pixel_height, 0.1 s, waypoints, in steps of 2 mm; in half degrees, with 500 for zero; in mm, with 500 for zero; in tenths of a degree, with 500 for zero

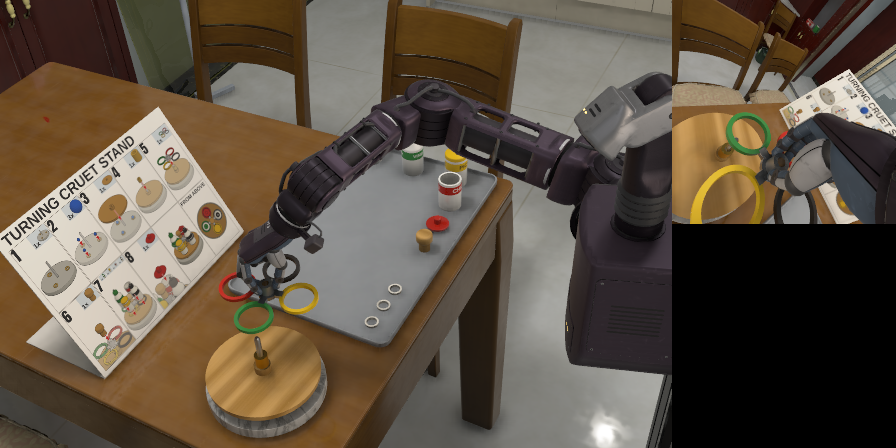R -191 926 955, 1 100 0, -100 1 -4, 14, tips 13 25 104, 21 51 106, 5 52 105, -9 36 47, -18 35 43. Base. Camera 1901, -6 65 76, 100 9 0

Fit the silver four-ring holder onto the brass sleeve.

R250307487500502501486t501512496i498491497m500495498r501499500l500500500 B500500500
